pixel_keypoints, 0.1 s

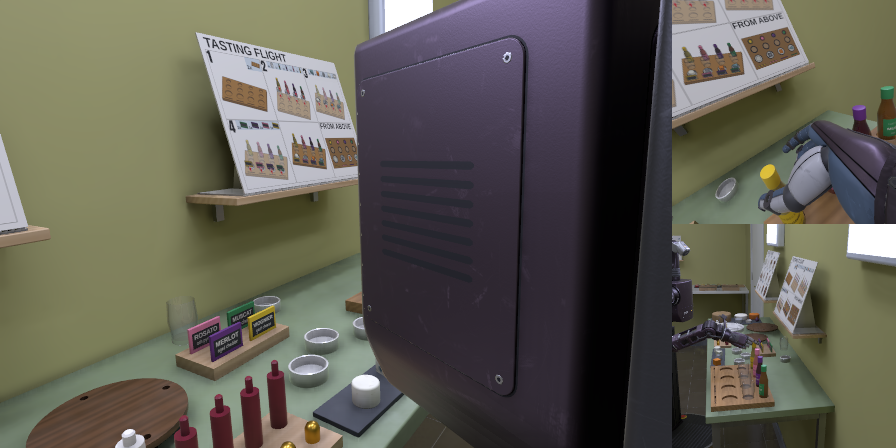R 95 11 865, -84 55 -1, -13 -17 98, 39, tips 13 5 105, 13 75 106, 5 37 57, -9 34 49, -18 34 44. Base. Camera 1178, -4 -98 -18

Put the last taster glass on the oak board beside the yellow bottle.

R580444491535498479526490491t500493500i500506499m500499504r500501503l500499503 B500500500
